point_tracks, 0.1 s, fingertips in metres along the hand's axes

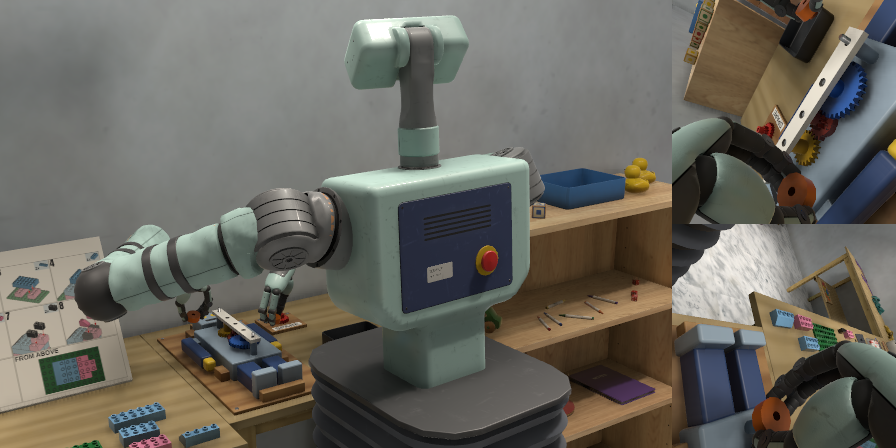R -124 183 1717, -17 93 33, -43 24 -87, 20, tips 13 24 104, 20 56 105, 5 55 105. L -292 185 1761, -13 86 50, -81 19 -55, 19, tips 13 -24 104, 19 -56 105, 5 -55 104. Base. Camera 754, -2 -96 -27
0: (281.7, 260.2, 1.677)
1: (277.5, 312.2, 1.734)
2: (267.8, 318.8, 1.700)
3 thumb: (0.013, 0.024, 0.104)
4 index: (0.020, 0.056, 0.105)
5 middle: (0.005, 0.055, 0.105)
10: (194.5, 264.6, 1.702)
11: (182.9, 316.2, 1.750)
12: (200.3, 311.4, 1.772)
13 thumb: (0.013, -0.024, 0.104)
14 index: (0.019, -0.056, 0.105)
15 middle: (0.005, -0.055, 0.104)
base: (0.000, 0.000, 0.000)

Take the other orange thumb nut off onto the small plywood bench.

0: (292.8, 262.8, 1.682)
1: (284.6, 315.2, 1.734)
2: (277.0, 318.6, 1.713)
3 thumb: (0.015, 0.042, 0.098)
4 index: (0.019, 0.047, 0.102)
5 middle: (0.005, 0.048, 0.102)
10: (181.6, 277.9, 1.668)
11: (174.7, 330.5, 1.718)
12: (184.8, 326.5, 1.733)
13 thumb: (0.014, -0.042, 0.098)
14 index: (0.018, -0.046, 0.102)
15 middle: (0.004, -0.048, 0.102)
